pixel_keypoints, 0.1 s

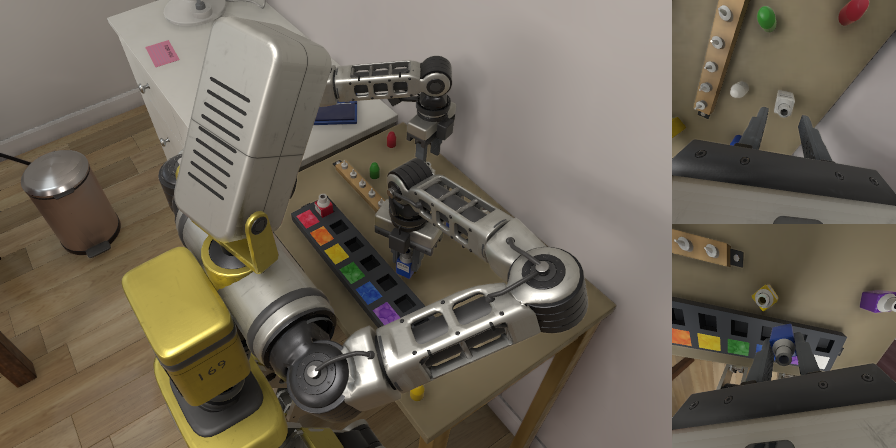R 132 67 1059, 6 64 76, 85 37 -38, 29. L 205 -151 1257, 6 65 76, 65 -60 46, 43. Base. Camera 962, -6 -65 -76

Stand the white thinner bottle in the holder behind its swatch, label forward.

R555495513546547514561567510 L595333501599386501582409501 B500500500
